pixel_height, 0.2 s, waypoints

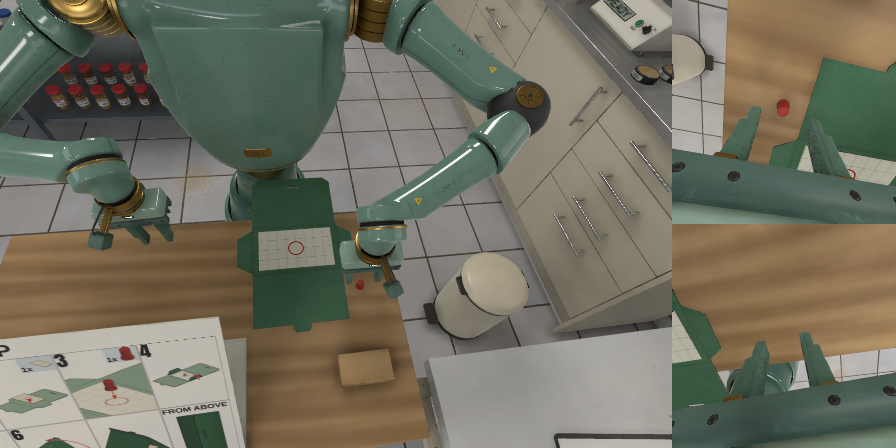R -306 623 351, 7 100 2, -99 7 -14, 35. L 109 670 300, 0 100 1, -99 0 -12, 50. Base. Camera 727, 7 84 54, 100 -8 0

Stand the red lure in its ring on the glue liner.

R156235105 L362275058500500500500 B500500500
